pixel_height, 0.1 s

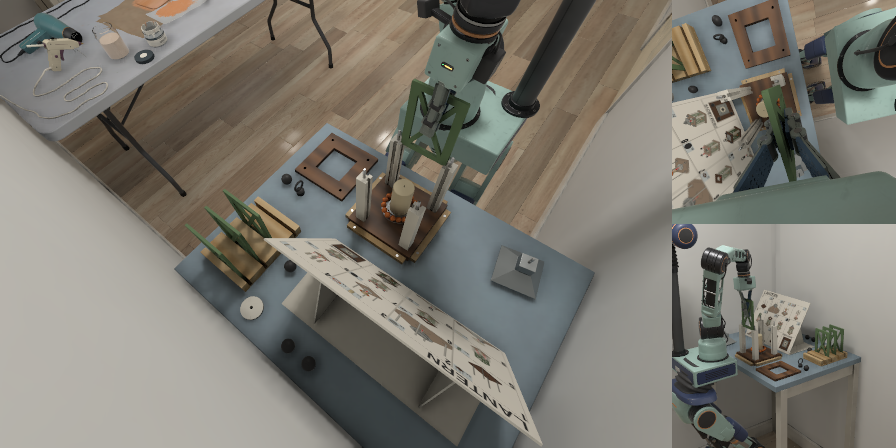R 149 442 432, -9 99 6, 62 0 78, 5. Base. Camera 698, -5 88 47, 100 6 0

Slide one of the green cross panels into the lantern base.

R430126250500500500495 B500500500
